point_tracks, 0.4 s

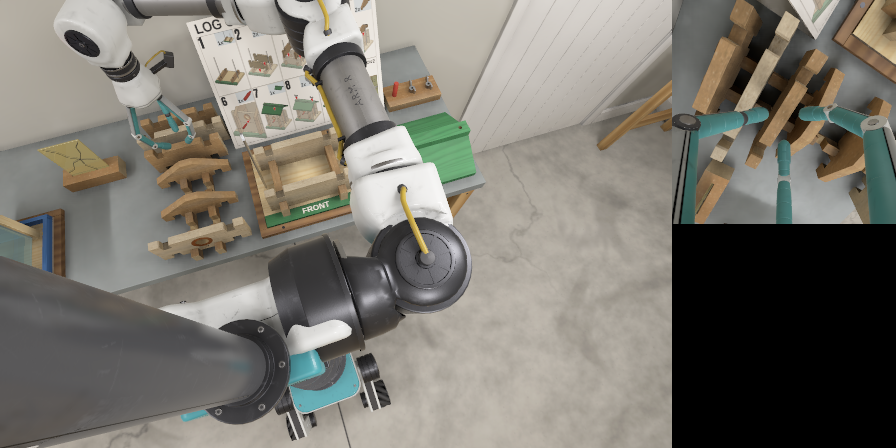R -374 -203 818, 3 36 93, 30 88 -36, 39, tips 0 -27 199, 22 13 200, -22 13 200. Base. Camera 792, -3 -36 -93
0: (148.2, 101.2, 0.707)
1: (173.7, 126.5, 0.829)
2: (177.2, 146.7, 0.808)
3: (0.000, -0.027, 0.199)
4: (0.022, 0.013, 0.200)
5: (-0.022, 0.013, 0.200)
base: (0.000, 0.000, 0.000)

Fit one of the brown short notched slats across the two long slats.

0: (156.1, 113.7, 0.737)
1: (179.7, 136.3, 0.859)
2: (182.9, 156.1, 0.838)
4: (0.022, 0.013, 0.199)
